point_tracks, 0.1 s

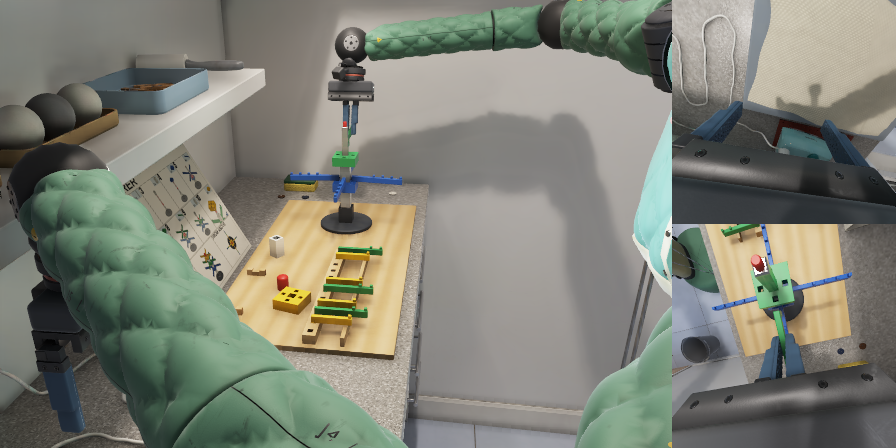R 36 -238 1566, -3 99 14, -98 -5 17, 7. L -243 162 640, 2 92 40, -14 39 -91, 110. Base. Camera 642, -2 -92 -40
0: (350.5, 80.7, 1.550)
1: (354.3, 129.2, 1.564)
2: (343.9, 128.9, 1.568)
10: (79.6, 276.5, 0.593)
11: (67.9, 421.7, 0.581)
12: (128.5, 342.9, 0.699)
base: (0.000, 0.000, 0.000)

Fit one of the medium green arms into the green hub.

0: (350.5, 81.2, 1.544)
1: (352.9, 129.8, 1.559)
2: (345.1, 129.6, 1.562)
10: (79.5, 276.6, 0.593)
11: (67.9, 421.8, 0.581)
12: (128.5, 342.8, 0.699)
